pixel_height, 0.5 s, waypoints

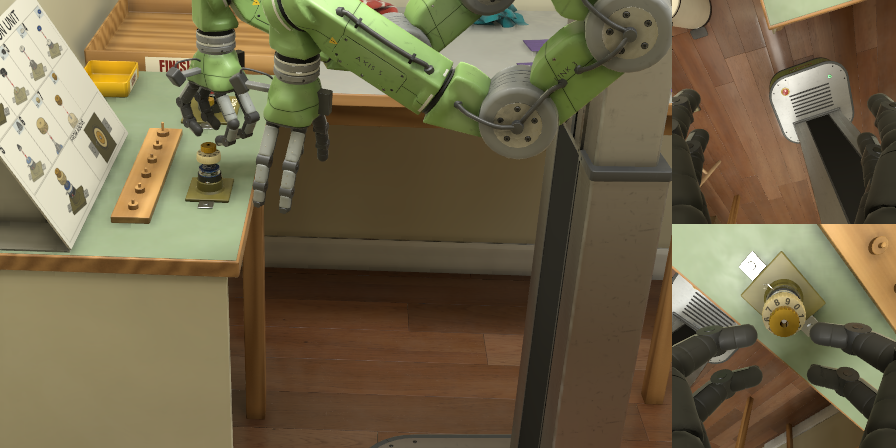R -173 706 1581, -1 100 0, -72 -1 69, 36, tips 18 -26 131, 18 26 131, -18 26 131, -18 -25 130. L -46 648 1335, -4 100 8, 32 -6 95, 126, tips 18 74 147, 18 -74 147, -18 -74 147, -18 74 147. Base. Camera 795, 1 48 88, 100 -2 0

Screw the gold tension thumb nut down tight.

R236107144501462538499t500500500i500500500m500500500r500500500 L291173147 B500500500
